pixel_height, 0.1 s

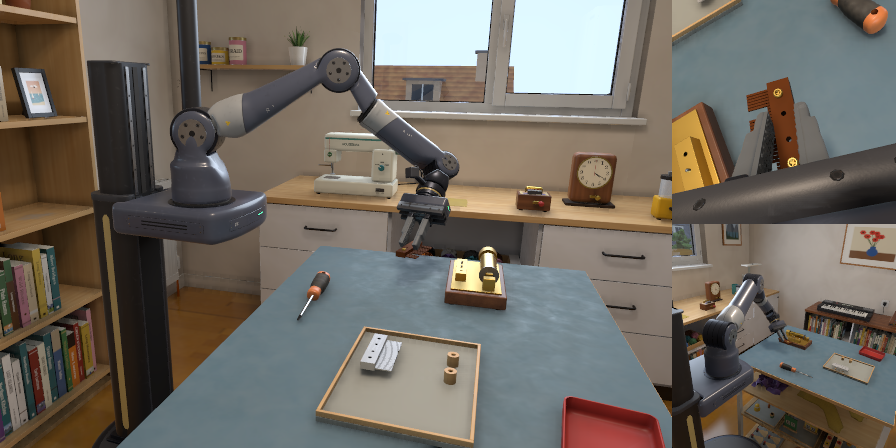R 172 332 1107, -39 65 -64, -85 1 53, 21. Base. Camera 422, 0 26 97, 100 -2 0

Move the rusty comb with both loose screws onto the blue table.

R395254057500510500479 B500500500
